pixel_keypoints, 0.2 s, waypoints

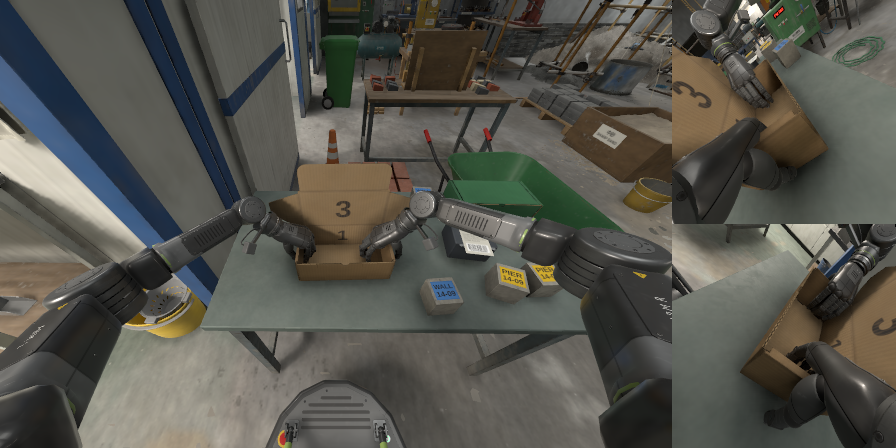R 146 102 697, 11 67 74, -99 9 7, 79, tips 15 4 125, 21 92 126, 3 103 124, -12 93 121, -27 91 108. L -102 106 693, 9 70 71, -100 7 5, 6, tips 16 -32 126, 21 -53 125, 4 -53 125, -12 -52 120, -28 -72 109. Base. Head 0 45. Camera 600, 0 -68 -73

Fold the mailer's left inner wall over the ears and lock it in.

R547514510560548507533552507t500510500i500495500m501494501r500500500l499503499 L460517523465556516470555516t499475491i500505498m500504498r500504498l501499500 B500500500
